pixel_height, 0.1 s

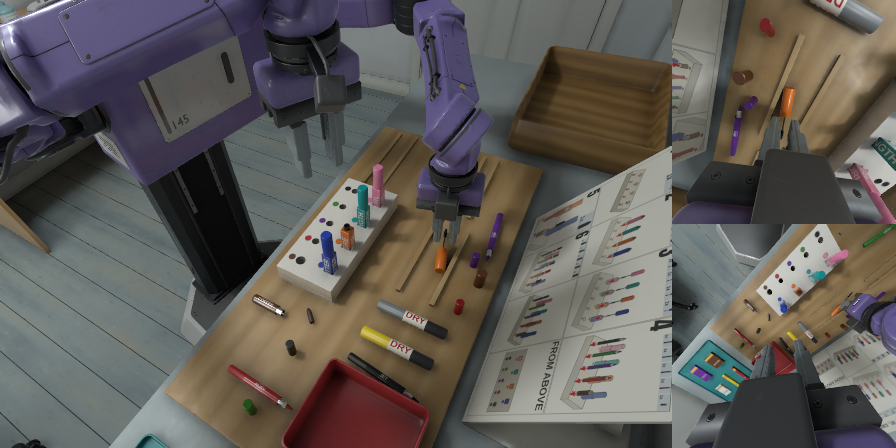R -43 306 380, 0 100 0, 89 0 46, 30. L 147 544 454, 5 100 -2, -95 5 32, 15. Base. Camera 610, -6 74 67, 100 7 0

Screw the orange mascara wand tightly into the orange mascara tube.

R317157304500500500500 L446227066502496506500 B500500500
